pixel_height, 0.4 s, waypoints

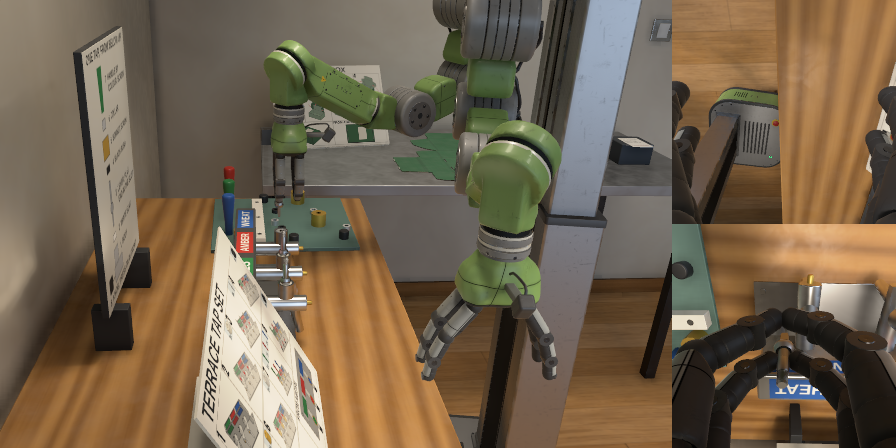R -76 461 1232, 0 100 1, 16 1 -99, 0, tips 18 -7 146, 18 6 146, -18 10 147, -18 -12 148. L 203 460 673, 0 100 0, -100 0 -7, 126, tips 18 74 147, 18 -74 147, -18 -74 147, -18 74 147. Base. Camera 648, 2 39 92, 100 -4 0

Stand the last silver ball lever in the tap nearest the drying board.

R290199185499499500500t500503499i500496498m500492497r500508497 L484360188500500500500 B500500500
